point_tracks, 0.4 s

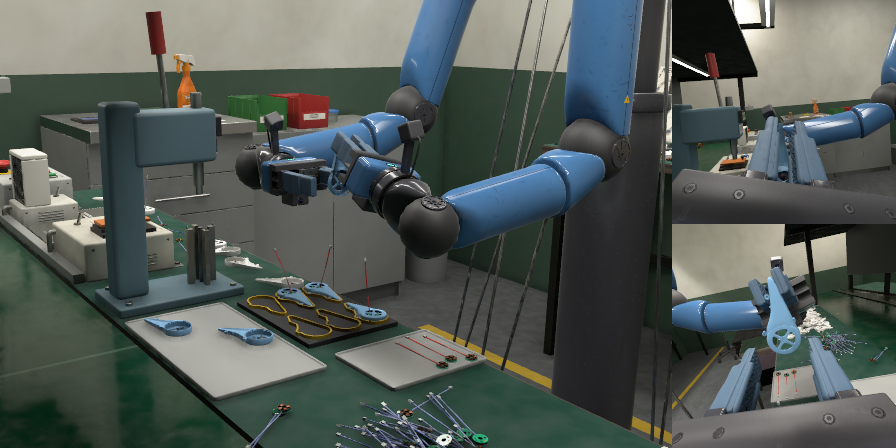R -13 -60 1179, 56 18 -81, -83 14 -54, 52. L 17 -114 1127, -44 -53 72, 80 13 58, 16. Base. Camera 426, 1 -97 -24
0: (285.9, 173.2, 1.277)
1: (345.8, 180.5, 1.199)
2: (306.1, 185.6, 1.160)
10: (387.2, 185.4, 1.040)
11: (356.2, 146.5, 1.137)
12: (336.5, 141.9, 1.116)
base: (0.000, 0.000, 0.000)

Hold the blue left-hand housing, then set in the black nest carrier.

0: (291.9, 176.1, 1.258)
1: (353.2, 183.6, 1.181)
2: (313.1, 188.0, 1.141)
10: (387.2, 185.4, 1.040)
11: (354.6, 146.2, 1.136)
12: (338.1, 142.3, 1.118)
